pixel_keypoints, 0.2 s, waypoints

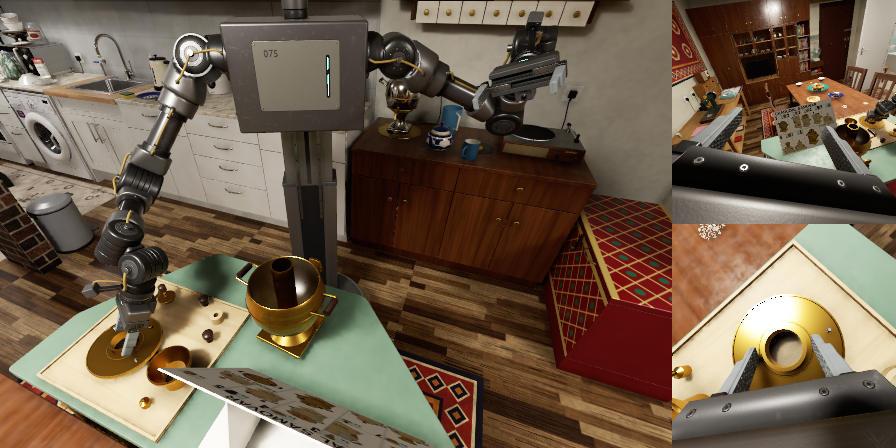R -511 274 757, -39 88 26, -62 -47 63, 74. L 315 -230 558, -53 63 -57, -74 -3 67, 110. Base. Camera 713, -1 -80 -60

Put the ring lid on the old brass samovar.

R300610502 L688271500 B500500500
